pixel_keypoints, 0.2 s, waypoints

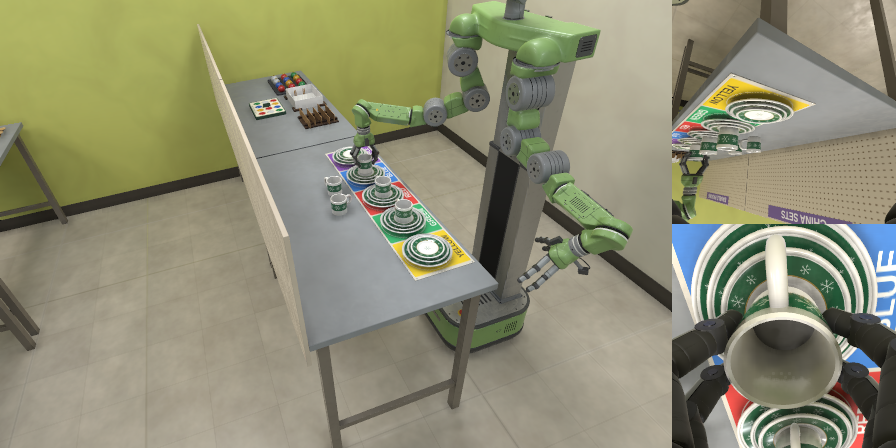R 136 -293 2018, 8 79 61, 96 -22 16, 51, tips 19 -34 146, 18 33 146, -18 34 146, -18 -34 147. L 592 125 1318, -51 40 76, -54 54 -64, 126, tips 19 101 127, 18 -102 129, -18 -102 128, -18 102 129. Base. Camera 1919, -7 -79 -61

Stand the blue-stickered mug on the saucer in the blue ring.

R527374504520411503536405504t500494500i500506500m500506500r500494500 L727539500t500500500i500500499m500500499r500501499 B500500500
